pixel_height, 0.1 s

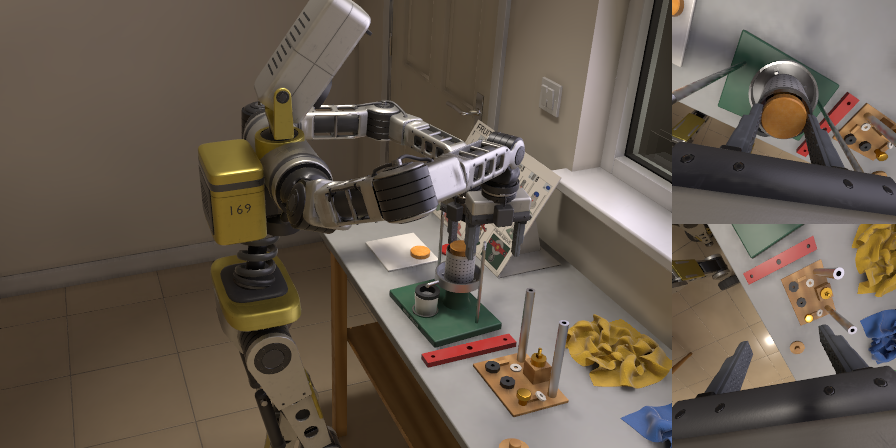R 297 753 1256, 0 100 0, 99 0 13, 80. L 287 891 1519, 0 100 0, 61 0 -79, 50. Base. Camera 1074, 0 48 88, 100 1 0

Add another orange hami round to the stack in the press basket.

L461243183500500500515 B500500500
